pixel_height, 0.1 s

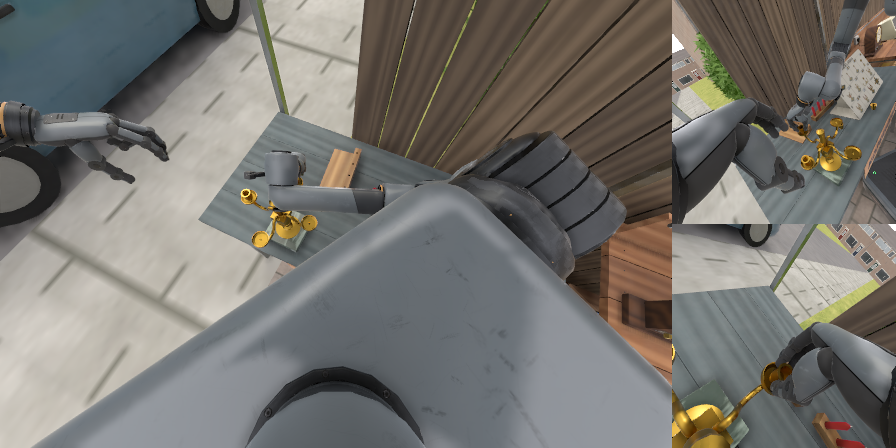R -136 623 399, -1 100 -4, 5 4 100, 20, tips 17 28 124, 25 64 125, 6 65 124, -14 42 56. L -395 385 281, 30 95 -10, -80 20 -57, 67, tips 17 -5 124, 27 -88 125, 6 -88 125, -13 -41 67. Base. Head -35 69. Camera 832, 0 93 36, 100 0 0

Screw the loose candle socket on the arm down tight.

R293178210501518498485t501510498i500494498m500497499r500500500 L143164447500500500501t500500500i500500500m500500500r500500500
